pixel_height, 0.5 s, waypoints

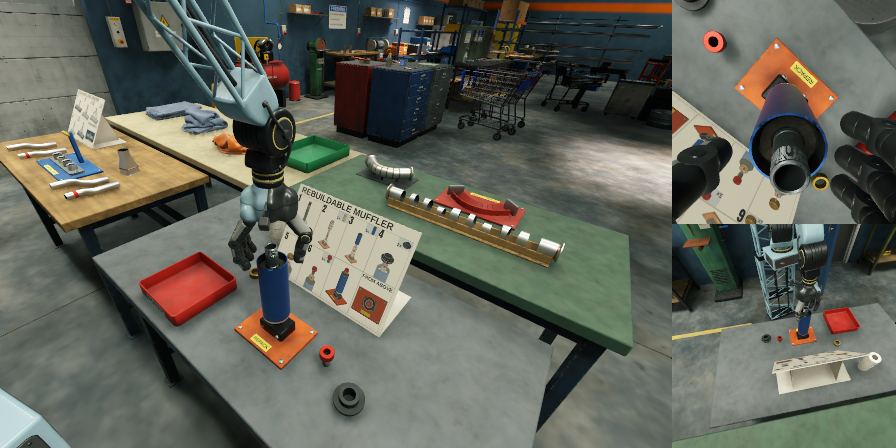R -120 439 547, -1 100 -1, -100 -1 -2, 87, tips 0 -56 176, 30 55 178, 0 54 178, -30 54 178. Base. Camera 702, 2 54 84, 100 -4 0

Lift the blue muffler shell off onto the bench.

R273261240500500500501t500500500i500500500m500500500r500500500 B500500500
